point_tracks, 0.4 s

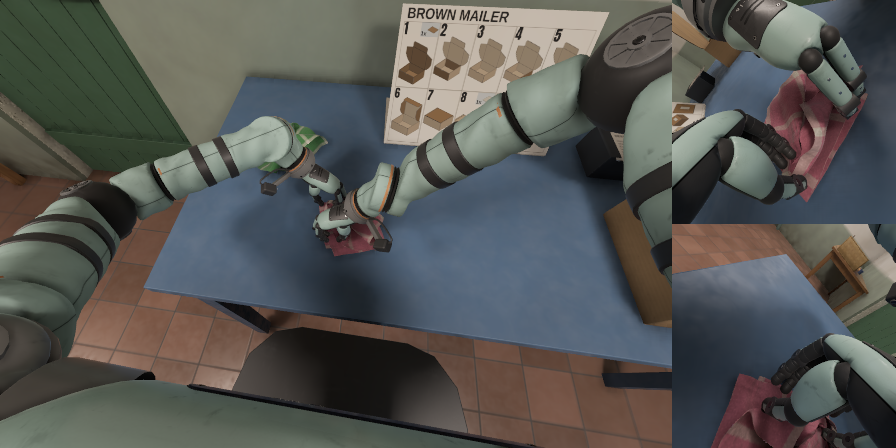R -7 30 603, 2 49 87, -99 -12 8, 15, tips 13 26 105, 17 52 105, 3 53 105. L -19 -47 645, 2 48 87, -99 -12 9, 18, tips 12 -24 104, 18 -55 105, 3 -54 106. Base. Head 9 54. Camera 562, -2 -49 -87
0: (329.9, 207.2, 0.498)
1: (339.6, 237.8, 0.602)
2: (323.9, 235.9, 0.604)
3: (0.013, 0.026, 0.105)
4: (0.017, 0.052, 0.105)
5: (0.003, 0.053, 0.105)
10: (324.2, 168.9, 0.540)
11: (318.9, 201.7, 0.647)
12: (334.9, 203.6, 0.643)
13: (0.012, -0.024, 0.104)
14: (0.018, -0.055, 0.105)
15: (0.003, -0.054, 0.106)
base: (0.000, 0.000, 0.000)
head: (0.149, 0.948)

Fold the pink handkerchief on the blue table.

0: (322.5, 205.5, 0.485)
1: (333.7, 237.0, 0.589)
2: (317.5, 235.0, 0.591)
4: (0.017, 0.053, 0.105)
10: (315.4, 164.2, 0.531)
11: (311.4, 198.4, 0.637)
12: (327.7, 200.3, 0.634)
13: (0.012, -0.024, 0.105)
15: (0.003, -0.054, 0.105)
